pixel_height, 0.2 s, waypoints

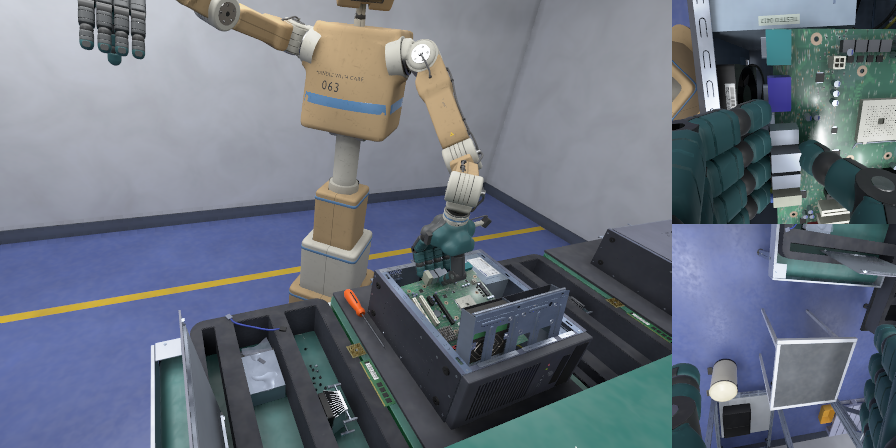R -460 115 884, -3 96 -29, 46 -25 -85, 156, tips 0 -96 181, 43 93 184, 14 93 184, -14 93 184, -43 93 184. L 333 595 835, 5 99 15, 39 12 -91, 21, tips 0 25 180, 43 -21 183, 14 -21 183, -14 -21 183, -43 -22 183. Camera 885, 4 49 87, 100 -9 0

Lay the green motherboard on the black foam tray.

R113047771500500500500t500500500i500500500m500500500r500500500l500500500 L438263307498500500485t500469485i500514496m500514496r500514496l500514496
